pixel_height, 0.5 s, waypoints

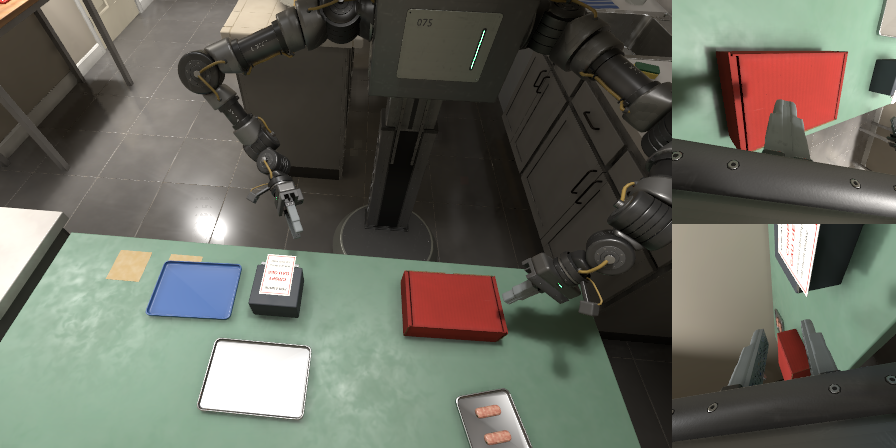R -91 746 509, 35 29 -89, -20 95 23, 36. L 400 711 311, -57 82 -8, -80 -53 27, 0. Base. Camera 866, 1 81 58, 100 -2 0

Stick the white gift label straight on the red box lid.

R272229114501507476500 L509296155 B500500500
